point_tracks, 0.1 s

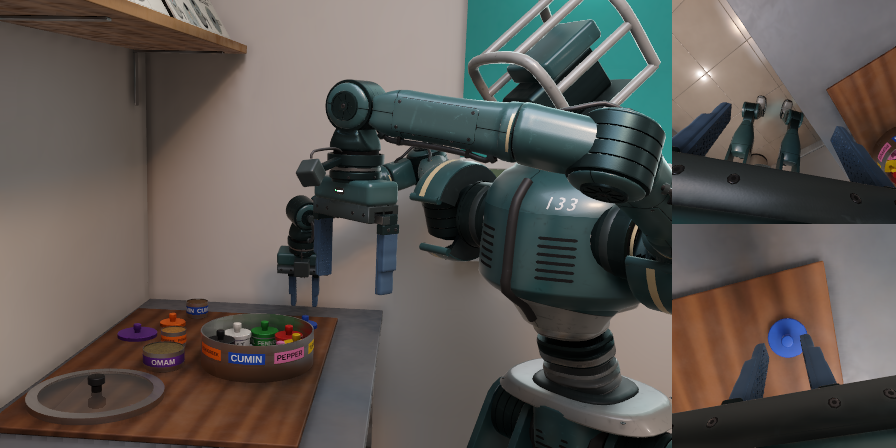R -70 168 1673, -1 92 39, 100 4 -8, 36. L 20 63 944, -3 99 16, -61 -14 78, 110. Base. Camera 1361, 3 -99 -15
0: (302.9, 249.5, 1.627)
1: (290.8, 298.0, 1.676)
2: (315.8, 299.3, 1.671)
10: (354.2, 177.9, 0.925)
11: (320.6, 264.1, 0.994)
12: (385.6, 284.0, 0.893)
base: (0.000, 0.000, 0.000)

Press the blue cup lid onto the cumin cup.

0: (303.9, 259.6, 1.632)
1: (291.9, 307.7, 1.680)
2: (316.8, 309.0, 1.676)
10: (354.2, 177.9, 0.925)
11: (320.6, 264.0, 0.995)
12: (385.5, 284.0, 0.893)
